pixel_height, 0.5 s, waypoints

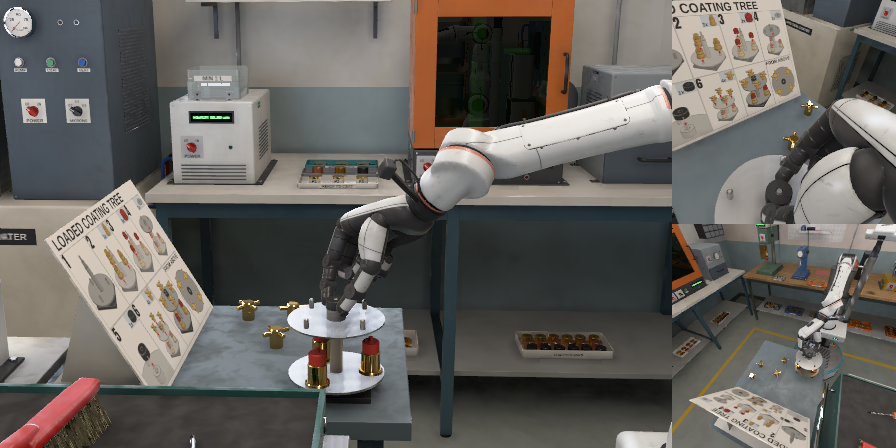R 1 438 1192, -40 89 -23, -49 0 87, 12, tips 22 42 177, 22 90 178, 9 62 104, -14 57 92, -30 56 83. Base. Camera 588, 0 26 97, 100 0 0

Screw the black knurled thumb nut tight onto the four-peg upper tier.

R337297151500531500488t503530490i504472490m500499491r500501492l501502493 B500500500
